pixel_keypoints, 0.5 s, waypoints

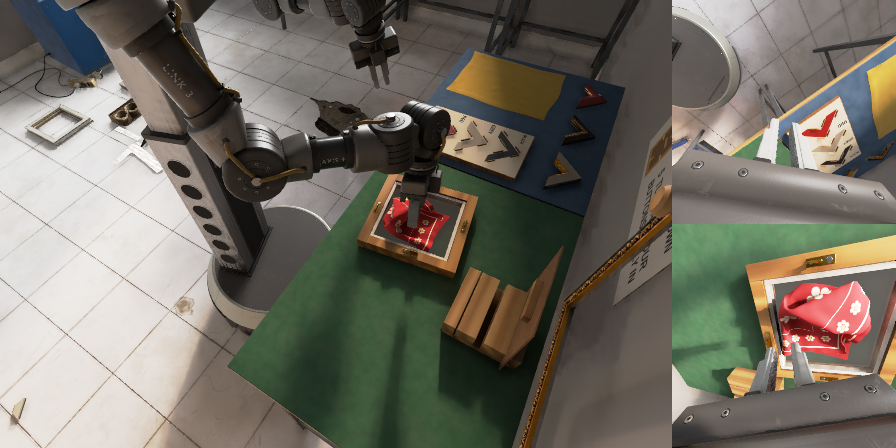R 166 -13 804, 5 79 61, 32 -59 74, 20. L 119 -374 989, 28 52 81, 94 -33 -12, 16. Base. Camera 741, -5 -58 -81

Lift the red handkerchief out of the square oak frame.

R566376477581463462574445478 L535223500552281499536291500 B500500500
